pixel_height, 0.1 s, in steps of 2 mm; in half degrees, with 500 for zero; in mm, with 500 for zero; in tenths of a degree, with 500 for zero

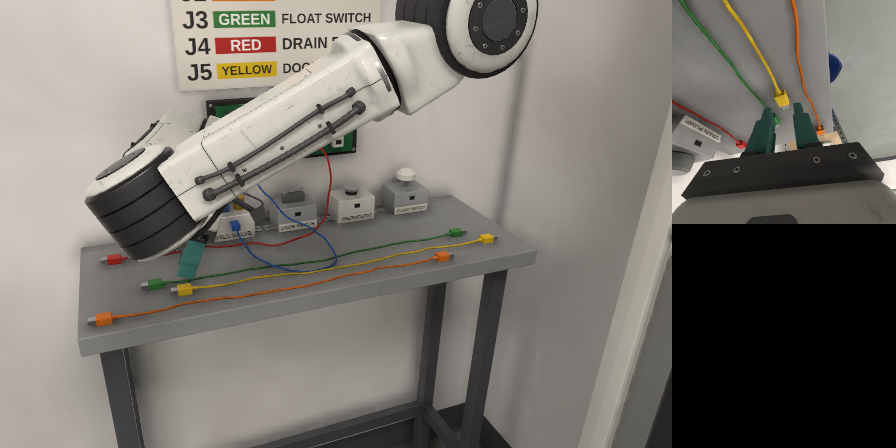R -247 466 834, -34 94 -7, 20 0 -98, 28. Base. Camera 1371, 1 42 91, 100 -2 0

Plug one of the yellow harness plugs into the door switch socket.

R187266451500494500500 B500500500
